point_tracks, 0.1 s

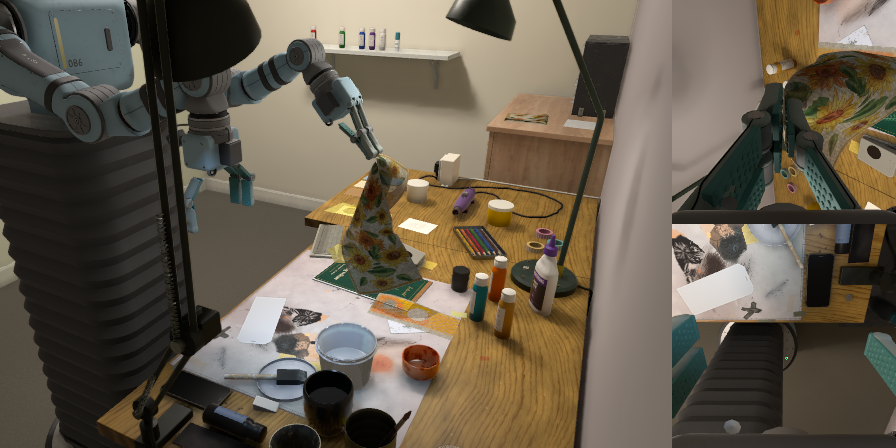R -197 -12 859, 0 91 41, -45 37 -81, 120. L 68 -149 1025, 56 83 -2, -65 45 61, 1. Camera 670, 1 -91 -42
0: (210.9, 146.5, 0.809)
1: (242.7, 202.0, 0.916)
2: (189.4, 231.9, 0.802)
10: (335.6, 99.4, 1.027)
11: (365.4, 151.7, 1.032)
12: (372.8, 145.9, 1.018)

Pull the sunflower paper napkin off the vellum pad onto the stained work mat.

0: (210.9, 146.4, 0.809)
1: (242.7, 201.9, 0.916)
2: (189.4, 231.8, 0.802)
10: (335.5, 100.7, 1.019)
11: (365.9, 153.0, 1.023)
12: (372.0, 148.0, 1.009)
